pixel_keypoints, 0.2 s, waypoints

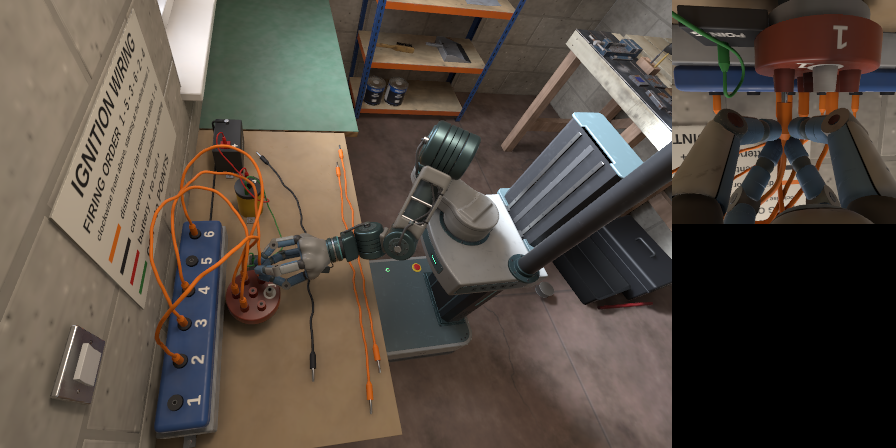R -172 102 793, -97 24 0, 6 24 -97, 9, tips 0 -16 155, 19 0 156, 0 11 158, -13 0 158. Base. Camera 1715, 14 -54 -83

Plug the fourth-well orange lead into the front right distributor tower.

R475550519427566513426570524t500520488i465500476m500463471r538500471 B500500500
